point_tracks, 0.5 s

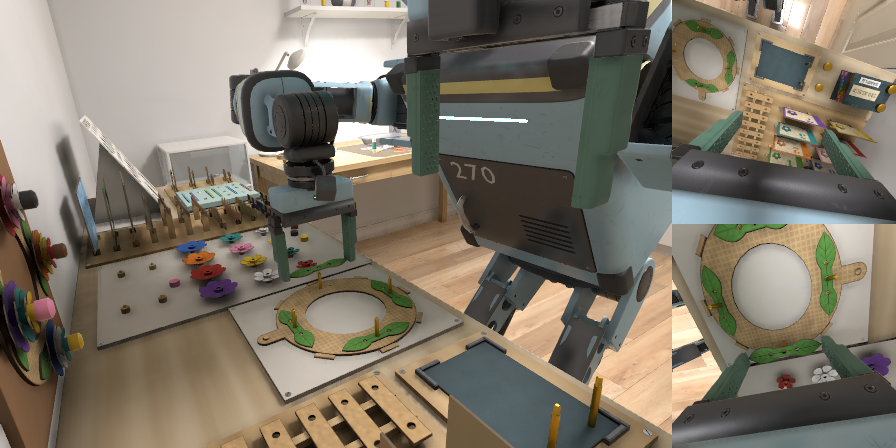R -27 57 605, 7 94 33, -87 22 -45, 99. L 101 -36 260, 7 94 33, 55 24 -80, 110. Base. Camera 298, -7 -94 -33
0: (309.8, 182.8, 0.565)
1: (350.8, 250.8, 0.631)
2: (280.1, 271.9, 0.578)
10: (505.8, -49.1, 0.221)
11: (601.1, 183.8, 0.208)
12: (420.1, 156.7, 0.312)
base: (0.000, 0.000, 0.000)

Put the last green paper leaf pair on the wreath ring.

0: (309.8, 187.4, 0.568)
1: (350.3, 254.6, 0.635)
2: (280.9, 275.8, 0.582)
10: (505.6, -49.1, 0.221)
11: (600.8, 183.8, 0.208)
12: (420.0, 156.6, 0.312)
